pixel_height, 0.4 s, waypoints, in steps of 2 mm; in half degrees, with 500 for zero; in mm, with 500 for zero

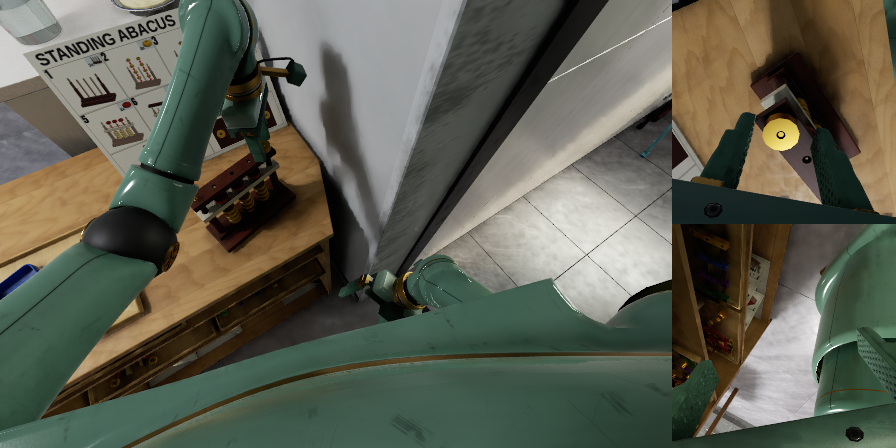R 63 647 119, -57 82 -6, 75 48 -46, 110. L -141 410 377, 1 100 -1, -2 -1 -100, 46. Camera 1323, 0 89 45, 100 0 0

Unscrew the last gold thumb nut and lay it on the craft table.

R363306338 L261143457500500500454
